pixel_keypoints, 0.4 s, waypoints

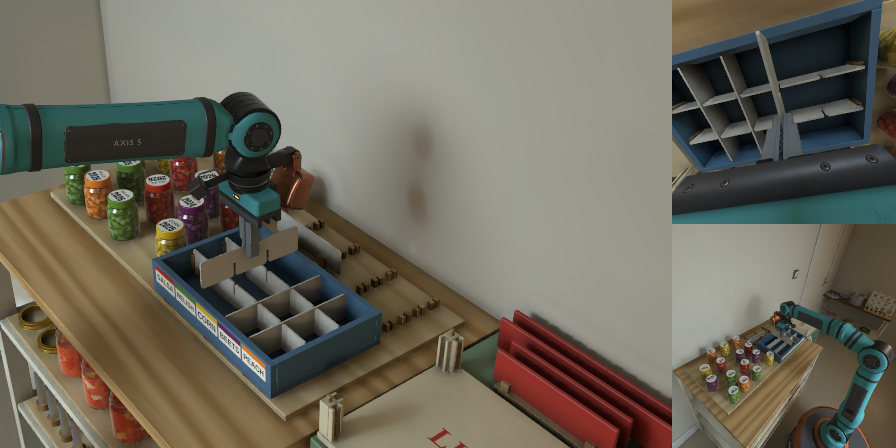R -141 40 1478, -3 85 53, -63 -43 65, 2. Camera 946, 3 -85 -53

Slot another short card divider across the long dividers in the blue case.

R413451506417548506412541504
